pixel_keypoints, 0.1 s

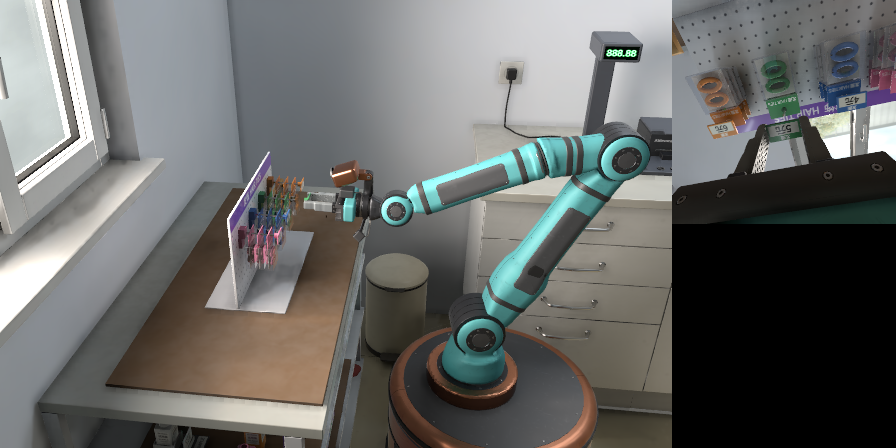R -66 -60 1700, -99 -9 11, -14 47 -87, 39. Camera 1768, -1 -88 -48

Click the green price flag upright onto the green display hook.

R518470500473461490472466510
